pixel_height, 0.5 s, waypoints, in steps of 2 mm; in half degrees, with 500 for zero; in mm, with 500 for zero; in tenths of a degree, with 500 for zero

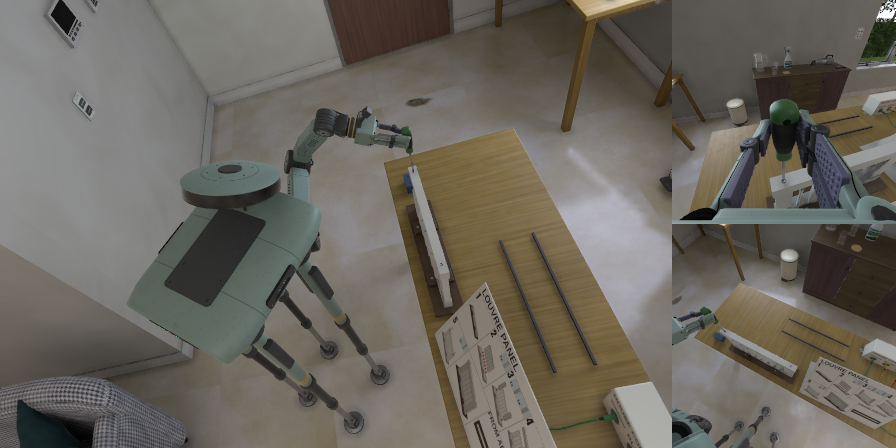R -39 953 984, 93 34 -15, -16 -1 -99, 32. Base. Camera 2170, -21 79 58, 97 26 0

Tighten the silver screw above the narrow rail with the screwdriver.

R403137607501487501468 B500500500
